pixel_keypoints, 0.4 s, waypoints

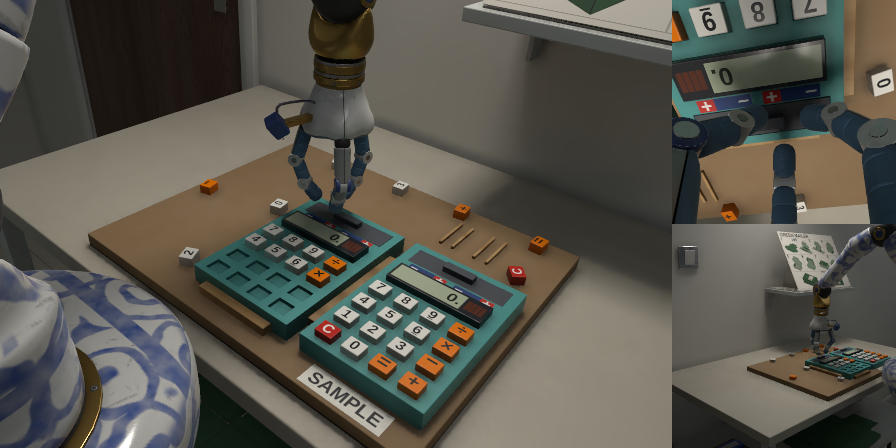R -4 -39 736, -5 84 53, -19 -53 83, 28, tips 0 -22 147, 19 11 146, -19 11 146. Base. Camera 1252, 5 -84 -55

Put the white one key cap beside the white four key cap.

R503278627512406627486389609t500501499i500500501m500500500 B500500500
